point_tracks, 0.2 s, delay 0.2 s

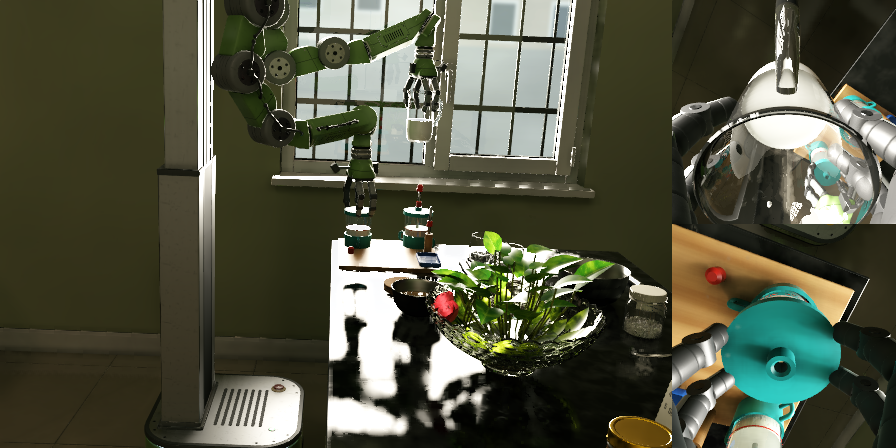R 66 -44 2119, -4 97 25, -35 -25 91, 70, tips 19 -45 146, 18 41 146, -18 42 146, -18 -46 146. L 268 -372 2308, -4 97 24, 50 23 -84, 65, tips 19 42 146, 18 -39 146, -18 -40 146, -18 43 146. Base. Camera 1354, 4 -97 -24
0: (359.7, 167.0, 2.089)
1: (363.8, 211.3, 2.078)
2: (352.2, 204.3, 2.160)
3: (0.019, -0.045, 0.146)
4: (0.018, 0.041, 0.146)
5: (-0.018, 0.042, 0.146)
6: (-0.018, -0.046, 0.146)
10: (422.4, 66.9, 2.279)
11: (427.9, 106.9, 2.272)
12: (411.9, 104.3, 2.343)
13: (0.019, 0.042, 0.146)
14: (0.018, -0.039, 0.146)
15: (-0.018, -0.040, 0.146)
16: (-0.018, 0.043, 0.146)
base: (0.000, 0.000, 0.000)

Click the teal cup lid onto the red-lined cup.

0: (359.7, 166.8, 2.089)
1: (364.0, 211.3, 2.076)
2: (351.9, 204.0, 2.161)
3: (0.019, -0.048, 0.147)
4: (0.018, 0.043, 0.146)
5: (-0.018, 0.044, 0.146)
6: (-0.018, -0.047, 0.146)
10: (422.3, 66.2, 2.278)
11: (426.4, 106.0, 2.278)
12: (413.2, 103.9, 2.336)
13: (0.018, 0.010, 0.138)
14: (0.019, 0.008, 0.129)
15: (-0.017, 0.007, 0.129)
16: (-0.017, -0.006, 0.129)
